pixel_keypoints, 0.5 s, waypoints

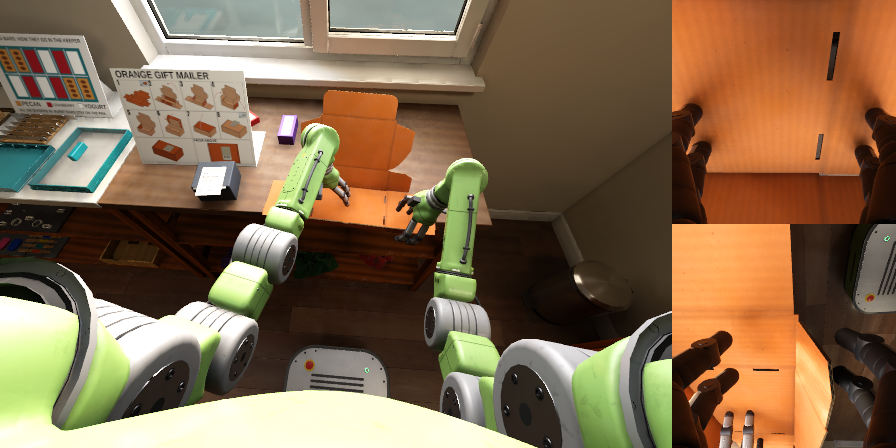R 205 1 777, -30 40 87, -15 88 -46, 84, tips 18 -50 147, 18 50 147, -18 50 147, -18 -50 147. L -35 -94 857, 2 42 91, -99 -14 8, 126, tips 18 75 146, 18 -75 146, -18 -74 147, -18 74 147. Base. Head 4 59. Camera 702, 0 -52 -86

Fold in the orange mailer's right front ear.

R593449559568458550567502540t500500500i500500500m500499500r500500500 L486429512469456510508465510t499492503i500510504m500500500r500500500 B500500500 E500499
